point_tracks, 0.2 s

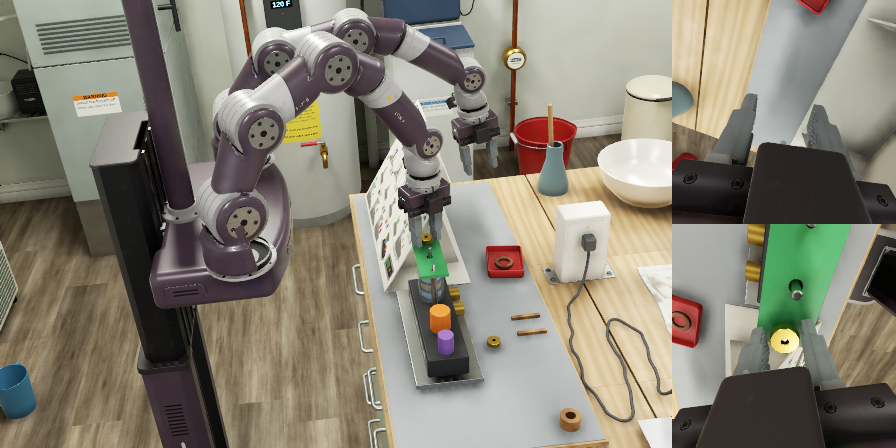R 184 25 1679, 10 83 54, -90 31 -32, 34. L 331 -136 1883, 21 82 54, -95 30 -9, 51. Base. Camera 1131, -9 -84 -54
0: (422.8, 185.0, 1.614)
1: (436.4, 231.2, 1.688)
2: (413.6, 239.5, 1.671)
10: (473.1, 117.2, 1.819)
11: (464.8, 168.1, 1.880)
12: (493.7, 159.0, 1.886)
base: (0.000, 0.000, 0.000)

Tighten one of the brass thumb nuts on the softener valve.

0: (422.9, 184.9, 1.615)
1: (431.5, 228.9, 1.698)
2: (418.0, 242.0, 1.663)
10: (473.2, 117.2, 1.818)
11: (464.9, 168.1, 1.880)
12: (493.7, 159.0, 1.886)
